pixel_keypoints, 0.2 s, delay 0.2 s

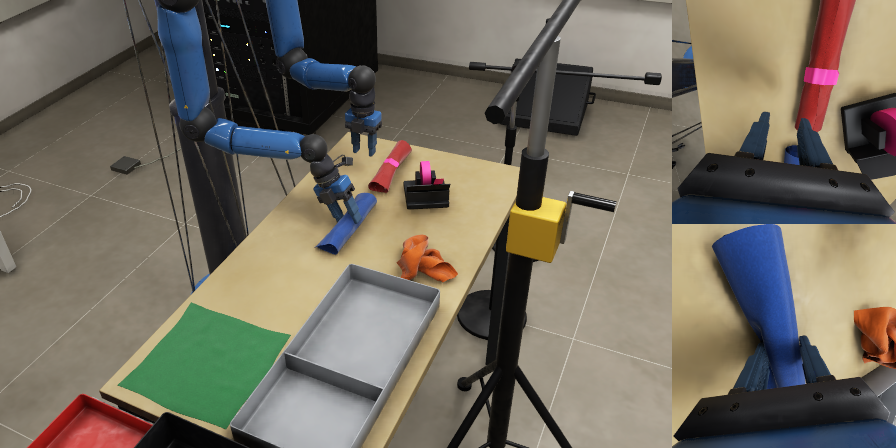R 35 -14 1895, 43 82 38, 78 -12 -62, 43. L 83 -220 2035, 5 80 60, 89 24 -39, 40. Base. Camera 1165, -6 -80 -60

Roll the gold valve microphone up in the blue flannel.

R506436489506491496523494502 L526333500 B500500500
